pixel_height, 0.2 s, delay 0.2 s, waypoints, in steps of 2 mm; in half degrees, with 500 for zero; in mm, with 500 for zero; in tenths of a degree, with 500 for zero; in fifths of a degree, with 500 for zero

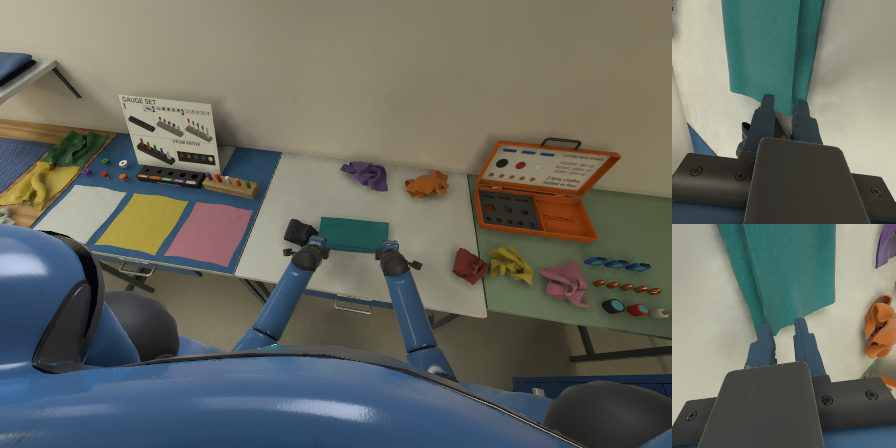R 183 841 420, 6 75 66, 7 -67 74, 23. L -52 842 435, 17 74 65, -19 67 -72, 21. Base. Head 10 58. Camera 1689, 0 85 53, 100 0 0

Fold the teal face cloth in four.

R387247429493512511503 L318245430499508500503 B500499500 E501500
